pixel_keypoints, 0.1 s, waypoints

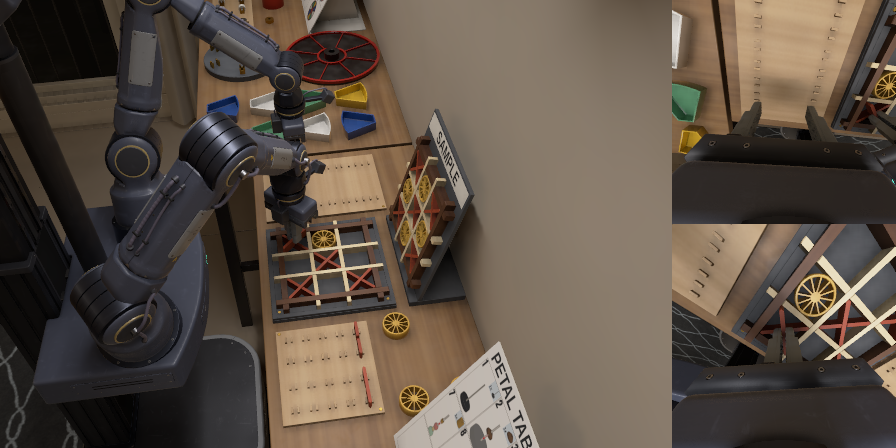R -92 26 1411, 3 70 72, 79 42 -44, 5. L -98 -166 1509, 3 70 72, 18 70 -69, 64. Base. Camera 1073, -3 -70 -72

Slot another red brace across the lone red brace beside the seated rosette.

R453462504454517503461522505 L455332500460411500456378500 B500500500
